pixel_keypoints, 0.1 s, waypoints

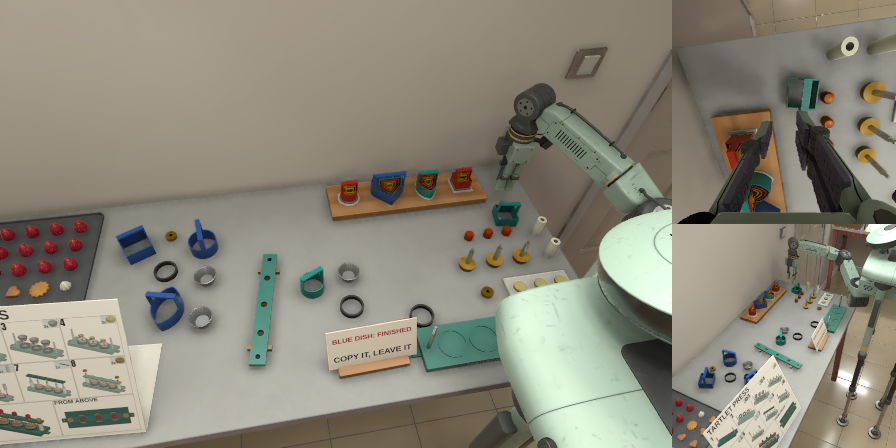R 452 -121 1222, -1 65 76, 5 76 -64, 30. Base. Camera 969, 1 -65 -76

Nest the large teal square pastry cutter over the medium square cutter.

R692401495674441495679462494 B500500500
